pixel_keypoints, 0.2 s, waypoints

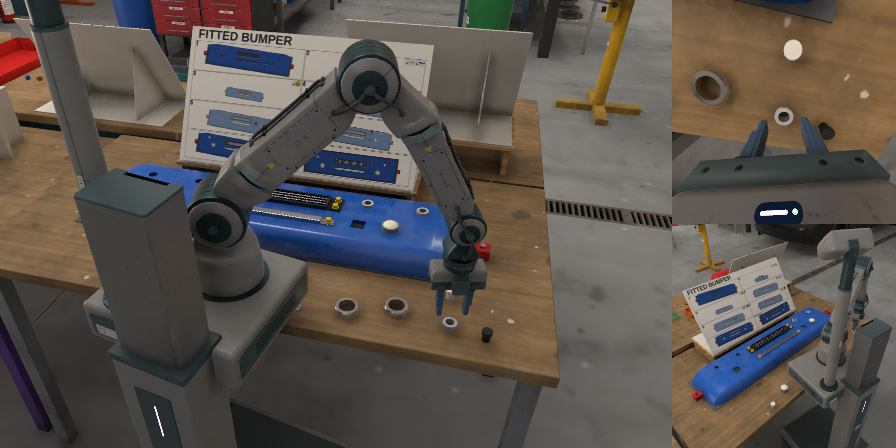R 250 182 1196, 1 82 57, 100 -1 1, 46. Base. Camera 890, 0 -82 -57

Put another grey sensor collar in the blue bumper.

R621565503599630503629629503 B501500500
